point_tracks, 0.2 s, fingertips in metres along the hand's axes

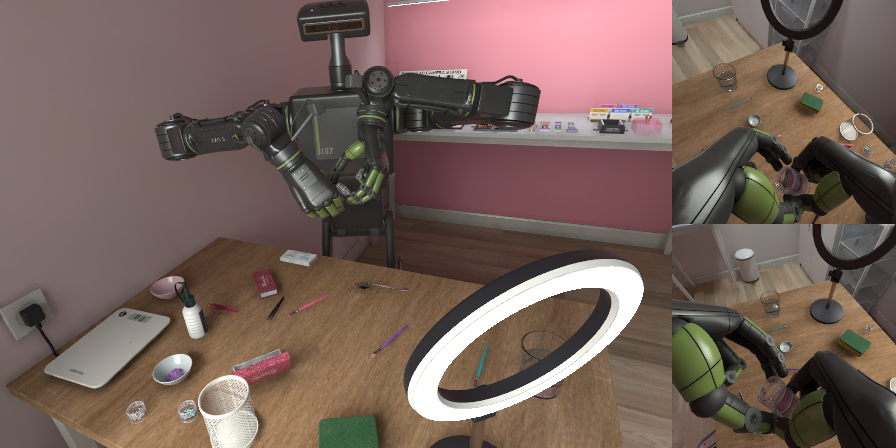R 5 -34 837, 39 45 80, 49 64 -60, 3, tips 17 30 123, 17 48 124, 6 46 62, -10 43 56, -22 42 51. L 16 -74 819, -64 72 25, -61 -68 41, 42, tips 15 -18 124, 24 -75 125, 6 -75 125, -10 -40 66, -21 -39 60. Base. Camera 621, -8 -89 -45
0: (312.2, 176.0, 0.741)
1: (334.8, 203.7, 0.844)
2: (340.1, 210.4, 0.831)
3 thumb: (0.017, 0.030, 0.123)
4 index: (0.017, 0.048, 0.124)
5 middle: (0.006, 0.046, 0.062)
6 ring: (-0.010, 0.043, 0.056)
7 little: (-0.022, 0.042, 0.051)
10: (382.2, 141.7, 0.789)
11: (333.6, 177.4, 0.831)
12: (352.3, 196.9, 0.806)
13 thumb: (0.015, -0.018, 0.124)
14 index: (0.024, -0.075, 0.125)
15 middle: (0.006, -0.075, 0.125)
16 ring: (-0.010, -0.040, 0.066)
17 little: (-0.021, -0.039, 0.060)
base: (0.000, 0.000, 0.000)

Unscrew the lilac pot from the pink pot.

0: (311.3, 176.5, 0.741)
1: (335.0, 203.8, 0.843)
2: (339.8, 209.7, 0.831)
3 thumb: (0.018, 0.055, 0.115)
4 index: (0.021, 0.028, 0.113)
5 middle: (0.006, 0.045, 0.062)
6 ring: (-0.011, 0.043, 0.056)
7 little: (-0.022, 0.042, 0.050)
10: (379.8, 142.4, 0.788)
11: (332.2, 179.1, 0.832)
12: (351.0, 198.2, 0.806)
13 thumb: (0.015, -0.019, 0.124)
14 index: (0.024, -0.076, 0.125)
